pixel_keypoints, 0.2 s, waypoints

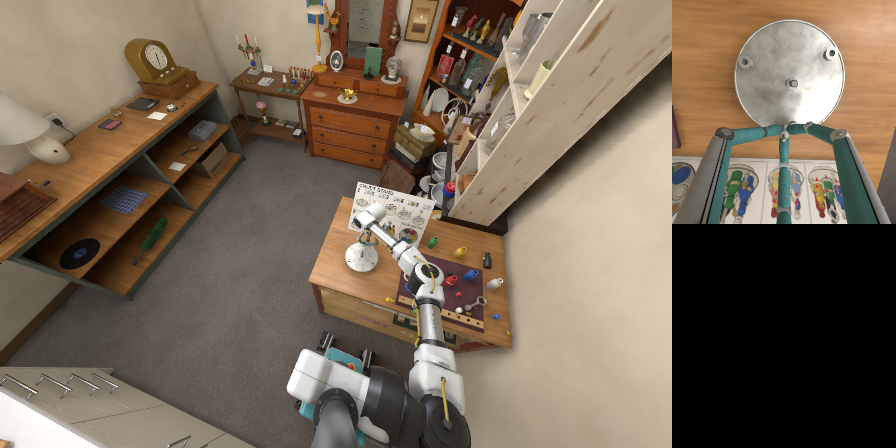R 173 105 1251, -1 54 84, -69 -62 38, 7, tips 0 -10 198, 8 6 198, -8 5 198. Base. Camera 1971, 0 -55 -84

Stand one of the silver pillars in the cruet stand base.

R533508492533529490527521495t500516494i477488490m522487490 B500500500
